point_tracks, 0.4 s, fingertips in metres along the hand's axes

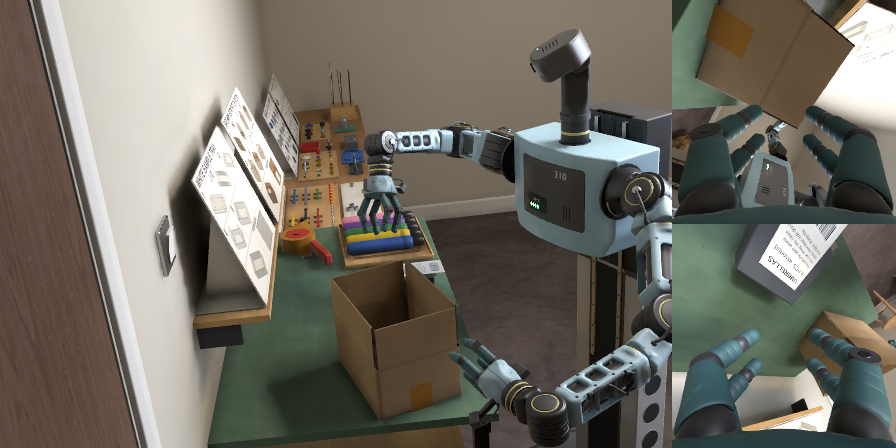R 114 10 1991, -1 99 -11, 63 -8 -77, 50, tips 19 -33 131, 19 33 131, -19 34 131, -19 -33 131. L 251 257 1458, -44 -29 85, -54 -67 -51, 44, tips 18 30 131, 19 -30 131, -19 -30 131, -19 30 131. Base. Camera 1756, -11 -92 -37
0: (379.3, 181.0, 2.005)
1: (370.1, 228.0, 2.018)
2: (388.4, 225.9, 1.964)
3 thumb: (0.019, -0.033, 0.131)
4 index: (0.019, 0.033, 0.131)
5 middle: (-0.019, 0.034, 0.131)
6 ring: (-0.019, -0.033, 0.131)
10: (508.0, 389.3, 1.356)
11: (460.3, 349.2, 1.442)
12: (475.5, 369.1, 1.475)
13 thumb: (0.018, 0.030, 0.131)
14 index: (0.019, -0.030, 0.131)
15 middle: (-0.019, -0.030, 0.131)
16 ring: (-0.019, 0.030, 0.131)
base: (0.000, 0.000, 0.000)

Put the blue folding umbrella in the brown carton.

0: (383.8, 178.0, 2.102)
1: (374.4, 220.5, 2.143)
2: (381.7, 222.8, 2.075)
3 thumb: (0.019, -0.034, 0.131)
10: (508.0, 389.3, 1.356)
11: (460.2, 349.2, 1.442)
12: (475.5, 369.1, 1.475)
13 thumb: (0.018, 0.031, 0.132)
14 index: (0.019, -0.031, 0.131)
